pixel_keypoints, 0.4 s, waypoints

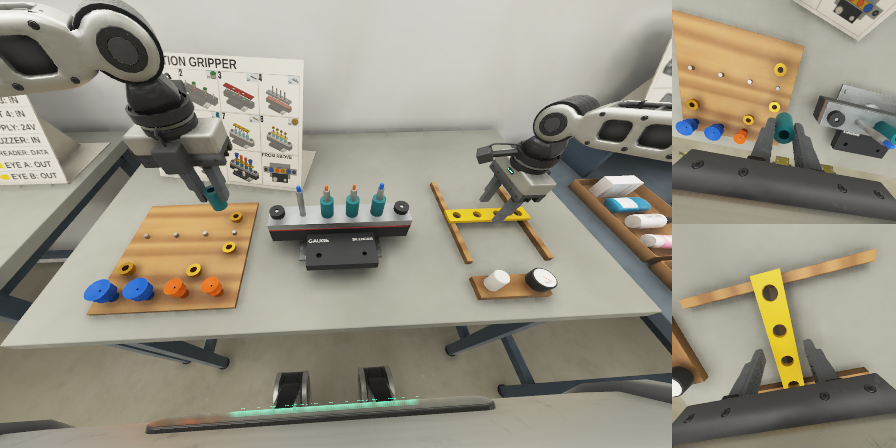R 365 -39 522, 0 61 79, -5 -79 61, 54. L -213 -53 387, 0 62 79, 100 -4 3, 24. Base. Head -3 52. Camera 426, 0 -61 -79

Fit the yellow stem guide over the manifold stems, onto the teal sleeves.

R689410500 L438283393466408420444410420 B500500500 E500500
